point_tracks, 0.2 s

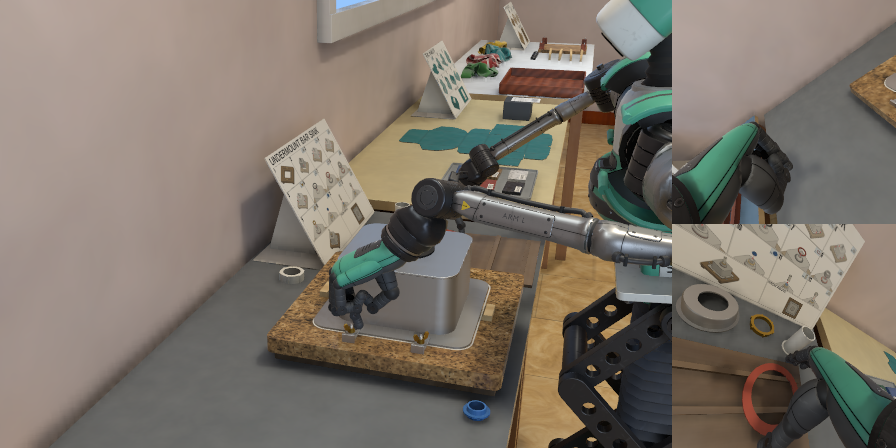R 268 9 1962, 0 94 35, -74 -24 63, 96, tips 15 -18 120, 21 110 122, 4 113 122, -12 113 118, -28 108 100. L 32 136 1069, -1 93 36, 98 8 -20, 0, tips 22 -44 81, 17 -48 125, 6 -43 75, -10 -40 66, -22 -38 60. Base. Camera 1513, 0 -93 -36
0: (441.9, 181.9, 1.919)
1: (458.6, 232.2, 1.925)
2: (421.2, 221.2, 1.998)
3: (0.015, -0.018, 0.120)
4: (0.021, 0.110, 0.122)
5: (0.004, 0.113, 0.122)
6: (-0.012, 0.113, 0.118)
7: (-0.028, 0.108, 0.100)
10: (359.4, 241.3, 1.026)
11: (365.0, 321.5, 1.067)
12: (350.9, 320.0, 1.071)
13: (0.022, -0.044, 0.081)
14: (0.017, -0.048, 0.125)
15: (0.006, -0.043, 0.075)
16: (-0.010, -0.040, 0.066)
17: (-0.022, -0.038, 0.060)
base: (0.000, 0.000, 0.000)

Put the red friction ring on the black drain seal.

0: (441.7, 189.3, 1.925)
1: (458.1, 239.4, 1.932)
2: (420.9, 227.9, 2.005)
4: (0.021, 0.114, 0.120)
7: (-0.028, 0.110, 0.098)
10: (359.1, 241.4, 1.026)
11: (364.7, 321.6, 1.067)
12: (350.6, 320.1, 1.071)
13: (0.021, -0.044, 0.081)
15: (0.006, -0.043, 0.074)
17: (-0.023, -0.038, 0.060)
